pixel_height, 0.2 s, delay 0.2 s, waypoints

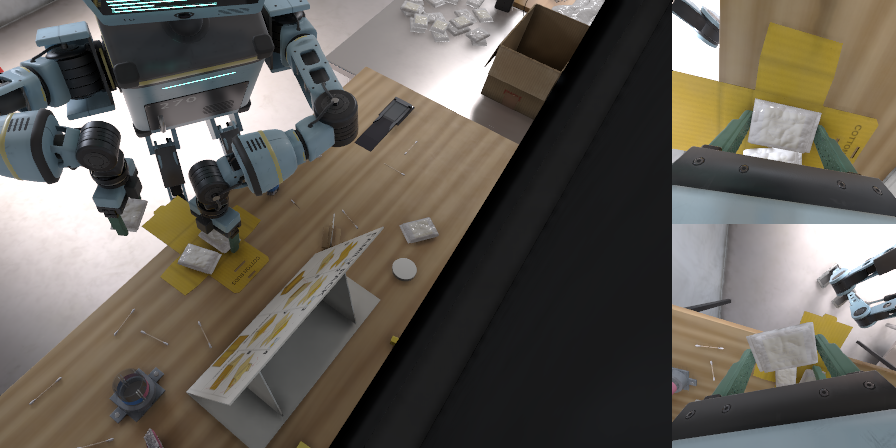R -378 919 638, 1 100 -1, 7 1 100, 83. L -198 1030 658, -1 100 0, 82 0 -57, 84. Base. Camera 1048, 7 82 57, 100 -8 0

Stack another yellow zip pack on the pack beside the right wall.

R128212129500501500497 L219236016500500500514 B500500500
